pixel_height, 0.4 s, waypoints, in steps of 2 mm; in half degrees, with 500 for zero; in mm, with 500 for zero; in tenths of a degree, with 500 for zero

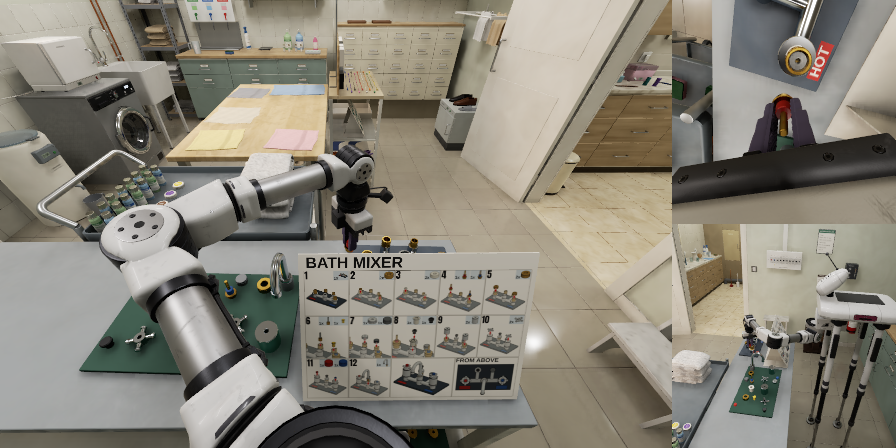R 35 481 472, 0 100 0, 48 0 -88, 17. Base. Camera 1462, 0 66 75, 100 0 0

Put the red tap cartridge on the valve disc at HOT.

R367244488500500500493 B500500500
